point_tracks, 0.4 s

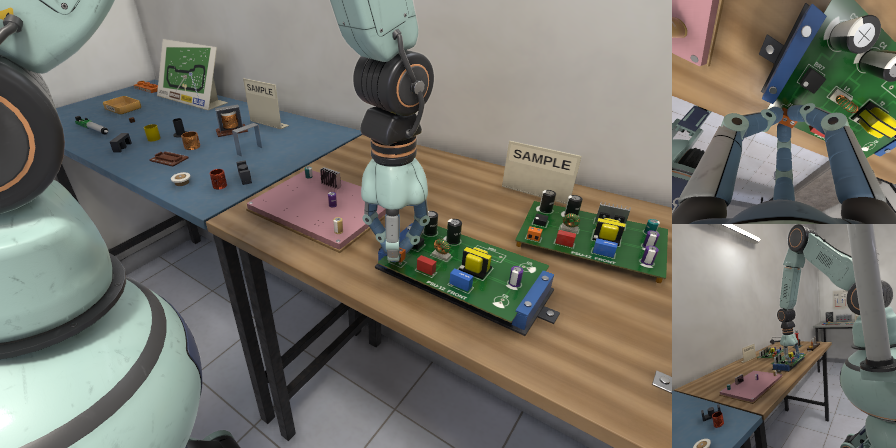R 89 36 684, 8 84 54, 77 30 -57, 8, tips 0 -9 146, 11 7 146, -12 7 146. Base. Camera 467, -6 -83 -55
0: (393.0, 175.6, 0.619)
1: (386.0, 243.5, 0.692)
2: (401.7, 249.6, 0.676)
3: (0.000, -0.009, 0.146)
4: (0.011, 0.007, 0.146)
5: (-0.012, 0.007, 0.146)
base: (0.000, 0.000, 0.000)

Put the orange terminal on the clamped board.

0: (392.8, 178.8, 0.619)
1: (386.6, 246.6, 0.691)
2: (401.6, 252.4, 0.676)
3: (0.000, 0.009, 0.136)
4: (-0.011, -0.006, 0.130)
5: (0.011, -0.006, 0.130)
